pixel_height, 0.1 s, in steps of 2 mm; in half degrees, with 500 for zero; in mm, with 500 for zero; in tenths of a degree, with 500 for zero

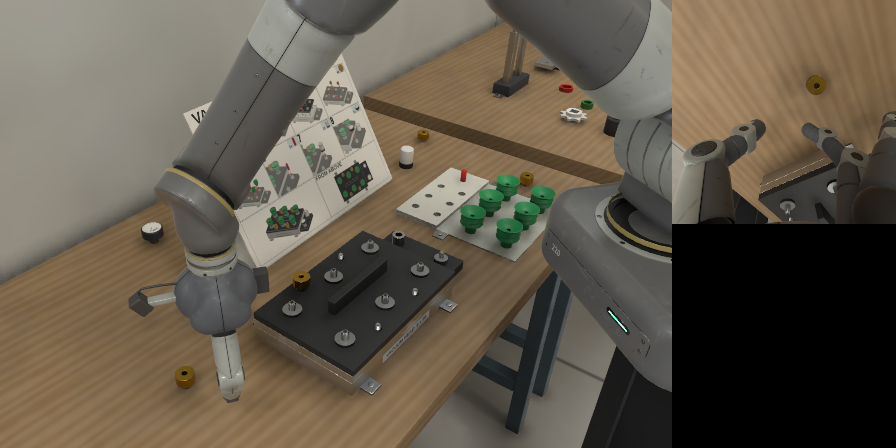R -145 643 606, 0 100 0, -29 0 96, 49, tips 0 -37 176, 30 124 157, 0 35 178, -30 124 157. Base. Camera 1510, 0 56 83, 100 0 0

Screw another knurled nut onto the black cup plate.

R215360435500500500499t500499500i500501500m500501500r500500500 B500500500
